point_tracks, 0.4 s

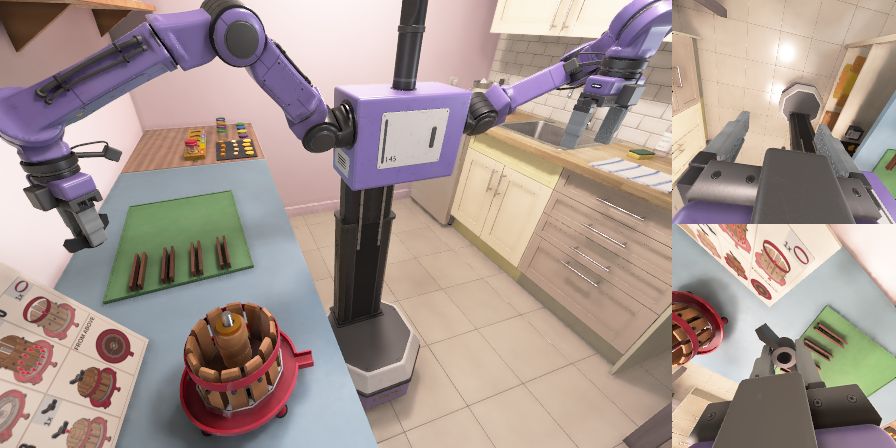R -460 20 563, -2 83 56, -92 -23 31, 31. L 537 -181 646, -2 83 56, -94 18 -29, 94. Base. Camera 1468, 2 -83 -56
0: (57.0, 174.5, 0.497)
1: (98.1, 237.0, 0.555)
2: (79.8, 230.3, 0.572)
10: (616.2, 76.9, 0.579)
11: (567.0, 141.1, 0.629)
12: (604.2, 136.1, 0.663)
base: (0.000, 0.000, 0.000)

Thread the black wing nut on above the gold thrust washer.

0: (71.3, 179.2, 0.483)
1: (109.9, 242.1, 0.543)
2: (94.5, 236.4, 0.556)
10: (616.8, 77.2, 0.579)
11: (567.5, 141.4, 0.629)
12: (604.6, 136.4, 0.662)
